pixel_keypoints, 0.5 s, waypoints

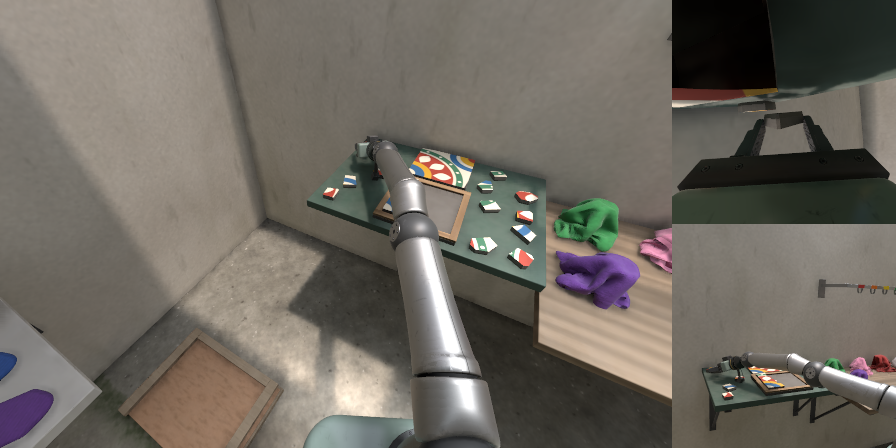R 111 -298 1053, -18 -37 91, -98 13 -14, 55. Camera 563, 0 -72 -70

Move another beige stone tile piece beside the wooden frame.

R586415374573404388558409383
